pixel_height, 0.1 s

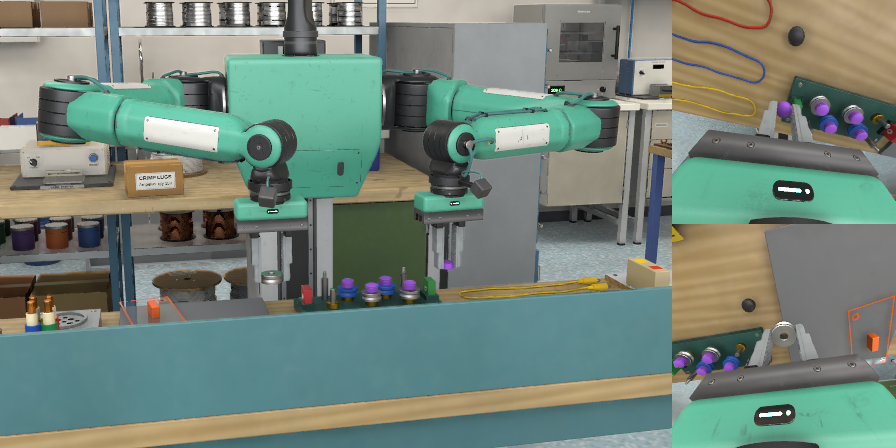R -104 397 1352, 0 100 0, -98 0 -21, 34. L 193 412 1478, 0 100 -1, -95 0 -30, 21. Base. Camera 500, 0 23 97, 100 0 0

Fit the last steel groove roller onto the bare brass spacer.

R298265104500500500490 L446260088500500500479 B500500500
